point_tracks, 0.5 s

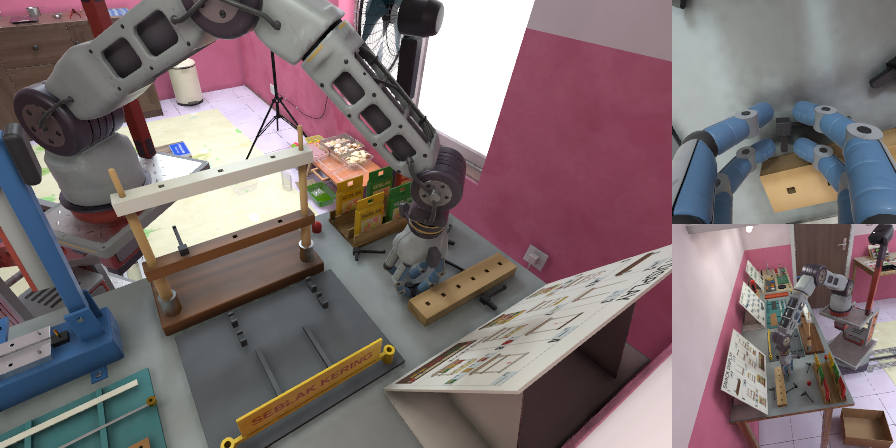R 148 114 725, -3 72 69, 96 -18 23, 15, tips 19 -16 147, 18 15 147, -18 16 146, -18 -16 146. Base. Camera 572, 1 -77 -64
0: (421.1, 238.3, 0.642)
1: (401.3, 282.3, 0.721)
2: (417.5, 278.5, 0.729)
3: (0.019, -0.016, 0.147)
4: (0.018, 0.015, 0.147)
5: (-0.018, 0.016, 0.146)
6: (-0.018, -0.016, 0.146)
base: (0.000, 0.000, 0.000)

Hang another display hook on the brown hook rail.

0: (419.7, 241.9, 0.648)
1: (402.2, 284.7, 0.728)
2: (414.4, 281.8, 0.734)
3: (0.019, -0.011, 0.147)
4: (0.018, 0.010, 0.146)
5: (-0.018, 0.013, 0.146)
6: (-0.018, -0.012, 0.146)
